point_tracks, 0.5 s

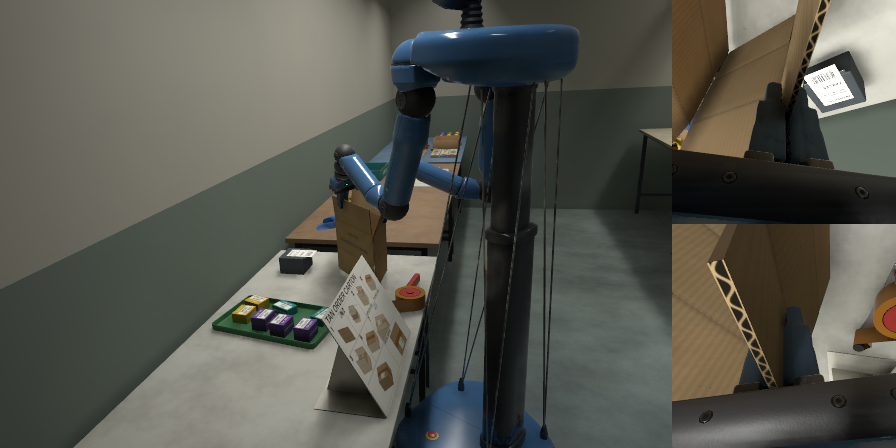R 180 -19 1926, -35 92 20, 90 39 -18, 7. L 24 -79 1987, -3 79 61, -87 28 -41, 7. Base. Camera 850, -7 -95 -30
0: (394.2, 188.9, 1.902)
1: (379.1, 216.7, 1.928)
2: (385.6, 219.5, 1.923)
10: (342.4, 177.2, 1.914)
11: (338.2, 203.9, 1.982)
12: (344.1, 202.1, 1.993)
base: (0.000, 0.000, 0.000)

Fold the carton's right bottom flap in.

0: (396.4, 189.0, 1.900)
1: (382.3, 216.8, 1.934)
2: (387.0, 219.0, 1.927)
10: (337.8, 177.9, 1.919)
11: (334.1, 204.5, 1.986)
12: (338.3, 203.1, 1.996)
